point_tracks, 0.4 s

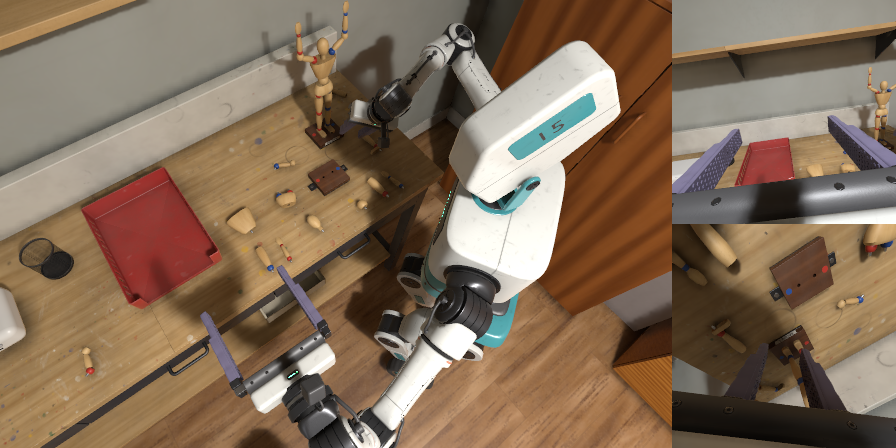R 48 -275 1163, -36 6 93, -93 -14 -35, 47. L -146 119 641, -57 -70 43, 82 -50 27, 128. Base. Camera 1040, 2 -47 -88
0: (368.9, 118.1, 1.051)
1: (361.3, 133.1, 1.175)
2: (340.7, 128.0, 1.151)
10: (283.1, 358.3, 0.588)
11: (284.6, 271.9, 0.661)
12: (204.5, 321.6, 0.621)
base: (0.000, 0.000, 0.000)

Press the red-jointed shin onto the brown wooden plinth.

0: (380.8, 102.5, 1.086)
1: (381.7, 124.9, 1.205)
2: (361.9, 130.5, 1.189)
10: (283.1, 358.3, 0.588)
11: (284.5, 271.9, 0.660)
12: (204.4, 321.6, 0.620)
